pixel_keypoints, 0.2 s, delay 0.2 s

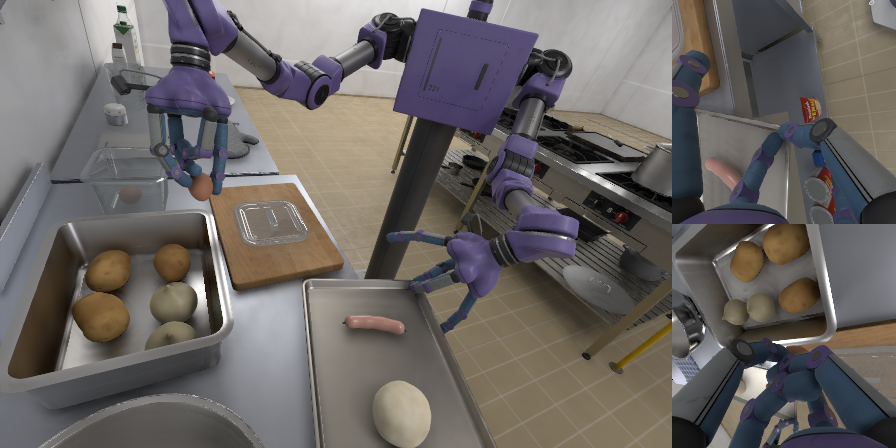R -256 -79 561, -10 97 22, 61 -12 79, 33, tips 0 -8 175, -14 0 153, -2 45 192, 25 0 113. L 184 132 716, -70 42 58, 53 -24 81, 0, tips 0 4 176, 116 0 177, 0 -15 177, -116 0 177. Camera 510, 18 -79 -58

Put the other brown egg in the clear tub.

R319295546311397568332398547t500505497i498500499m500487498r501500500 L612555495564583487561588486t499486490i500500500m501524485r500500500
